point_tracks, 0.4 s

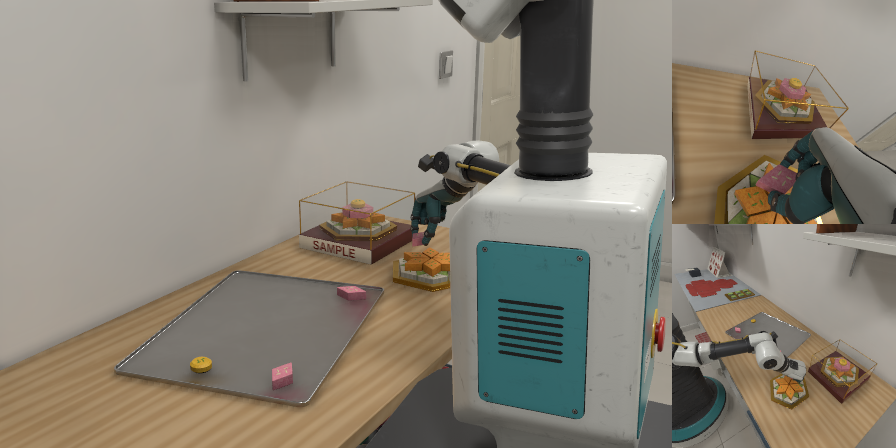R 186 26 1570, -22 95 20, -38 -28 88, 16, tips 15 26 125, 15 69 126, 6 44 67, -9 41 59, -21 40 54. Base. Camera 610, -2 -95 -32
0: (433.7, 182.0, 1.546)
1: (424.0, 237.5, 1.555)
2: (416.1, 232.7, 1.586)
3: (0.015, 0.026, 0.125)
4: (0.015, 0.069, 0.126)
5: (0.006, 0.044, 0.067)
6: (-0.009, 0.041, 0.059)
7: (-0.021, 0.040, 0.054)
base: (0.000, 0.000, 0.000)

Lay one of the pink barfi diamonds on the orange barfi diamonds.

0: (436.6, 182.9, 1.551)
1: (425.8, 237.3, 1.566)
2: (420.7, 234.5, 1.584)
3: (0.016, 0.032, 0.123)
4: (0.016, 0.062, 0.124)
6: (-0.010, 0.042, 0.059)
